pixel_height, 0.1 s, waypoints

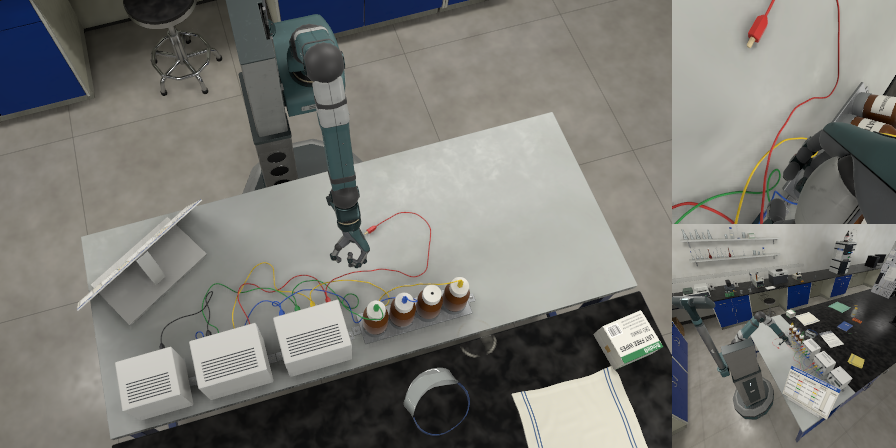R -33 1855 703, -49 64 -59, 84 52 -13, 14, tips 18 27 107, 17 67 108, 7 44 74. Base. Camera 1943, -3 91 41, 100 3 0

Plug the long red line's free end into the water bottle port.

R344261075500511491501t500500500i500499500m500500500 B500500500
